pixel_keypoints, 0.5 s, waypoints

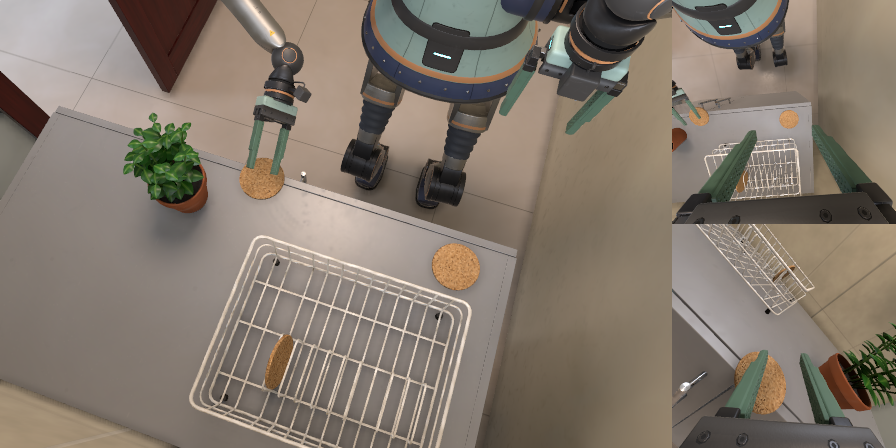R -153 -122 992, -23 97 3, -77 -16 -61, 46. L 275 -146 636, 0 31 95, 95 30 -10, 80. Camera 1789, 0 -31 -95

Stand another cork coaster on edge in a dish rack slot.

R451307566446390556436375535 L746251500
